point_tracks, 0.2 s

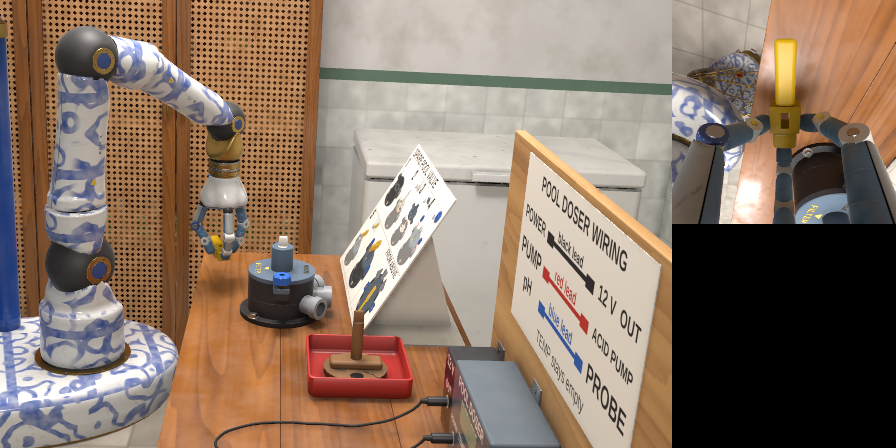R -220 48 1777, -6 95 31, 98 12 -16, 32, tips 0 -23 146, 22 13 146, -21 12 146. Camera 1507, 6 -95 -30
0: (222.9, 188.2, 1.740)
1: (208.6, 246.1, 1.781)
2: (234.4, 249.3, 1.773)
3: (0.000, -0.023, 0.146)
4: (0.022, 0.013, 0.146)
5: (-0.021, 0.012, 0.146)

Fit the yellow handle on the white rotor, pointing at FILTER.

0: (231.3, 166.8, 1.715)
1: (219.7, 227.3, 1.750)
2: (239.3, 228.0, 1.754)
3: (0.000, -0.016, 0.144)
4: (0.013, 0.008, 0.143)
5: (-0.013, 0.007, 0.143)
